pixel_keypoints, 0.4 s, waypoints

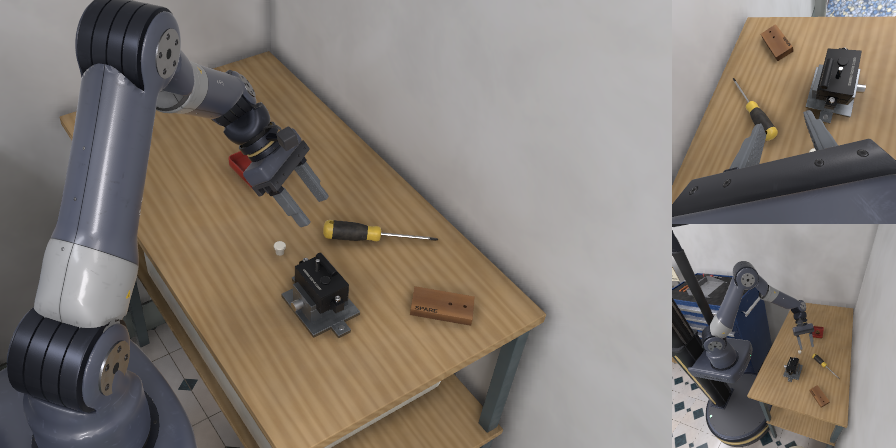R -41 -29 1296, 56 74 37, -44 65 -62, 56. Base. Camera 997, 4 -71 -70

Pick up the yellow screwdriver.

R439414531490451543487497539 B500500500
